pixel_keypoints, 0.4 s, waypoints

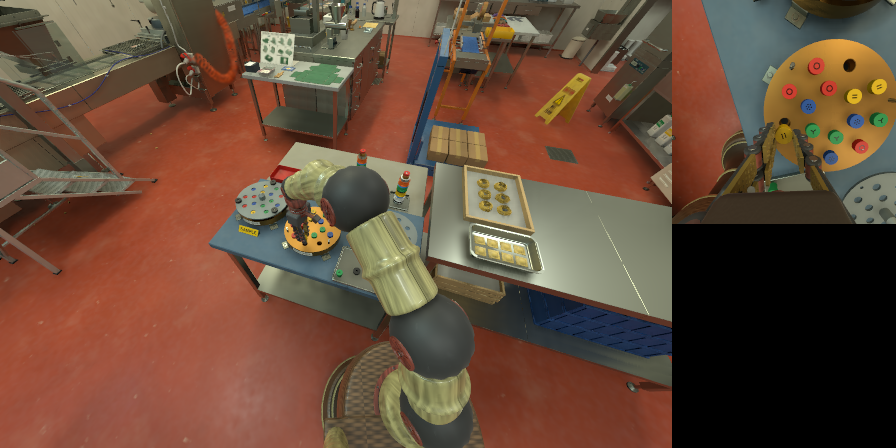R -137 50 957, 0 61 79, 48 -70 53, 26. Camera 1760, 0 -61 -79

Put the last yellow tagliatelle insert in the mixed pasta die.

R462490501464520505469511497
